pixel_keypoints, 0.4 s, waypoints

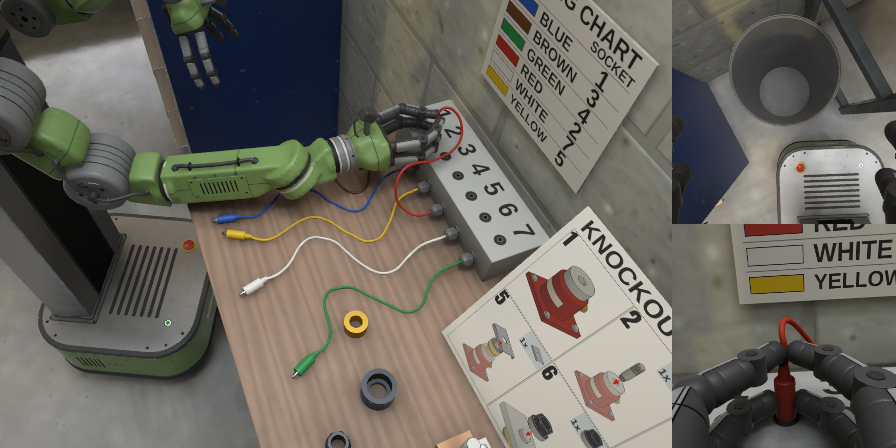R 162 -166 934, 93 -32 18, 36 79 -49, 0, tips 19 -6 147, 18 9 147, -18 13 146, -18 -11 146. L -247 -347 1153, 32 56 76, -14 82 -55, 126, tips 18 74 147, 18 -74 147, -18 -74 147, -18 74 147. Camera 777, 2 -56 -83

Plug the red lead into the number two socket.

R528395517589360519594372519t500527483i500461474m500466479r500535478 L352177500373286500391218500
